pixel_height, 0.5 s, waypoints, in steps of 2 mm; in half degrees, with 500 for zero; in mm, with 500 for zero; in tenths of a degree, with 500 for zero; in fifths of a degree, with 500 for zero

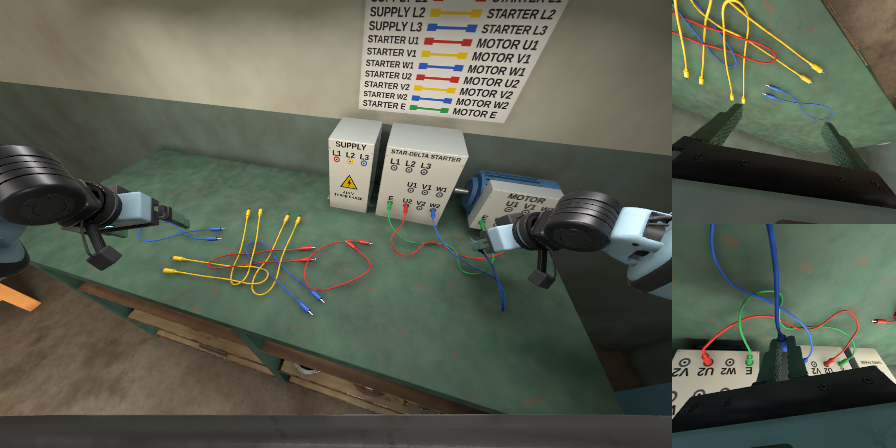R 348 422 339, -11 87 48, -98 -1 -20, 10. L -380 339 319, -10 86 49, -98 0 -21, 110. Base. Head 0 46. Camera 1347, 0 72 70, 100 0 0

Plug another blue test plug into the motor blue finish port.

R504238454500552500490 L152226504 B500500500
